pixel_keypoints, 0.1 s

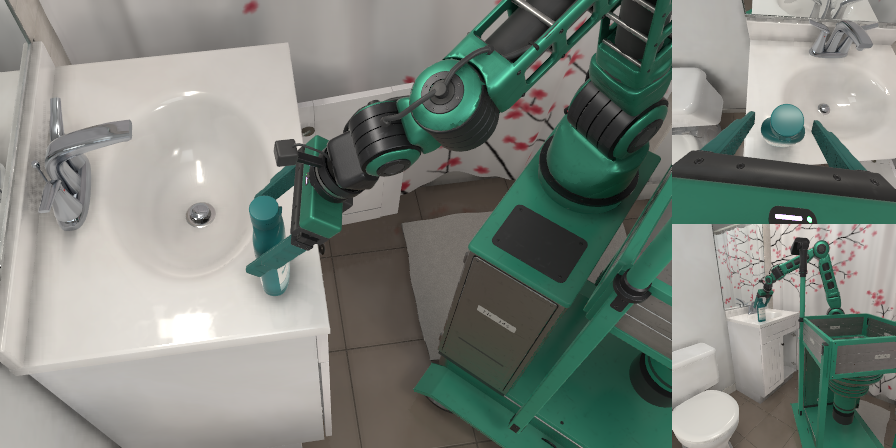R -107 12 941, -59 40 70, 4 -86 52, 106. Camera 1821, 0 -52 -86

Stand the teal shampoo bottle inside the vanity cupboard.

R469474528420582527428471525
